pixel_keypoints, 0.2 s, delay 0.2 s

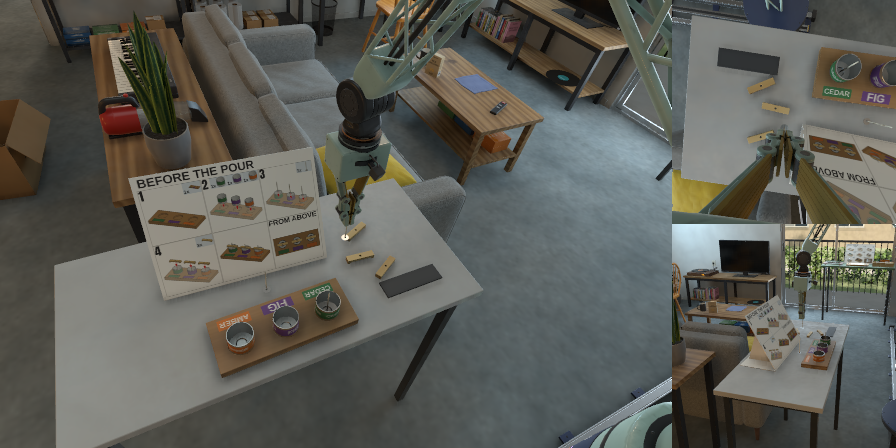R 29 -21 1023, -8 66 75, -90 27 -34, 2. Base. Camera 872, 8 -67 -73

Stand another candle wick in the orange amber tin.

R490464423489518427484520429 B500500500
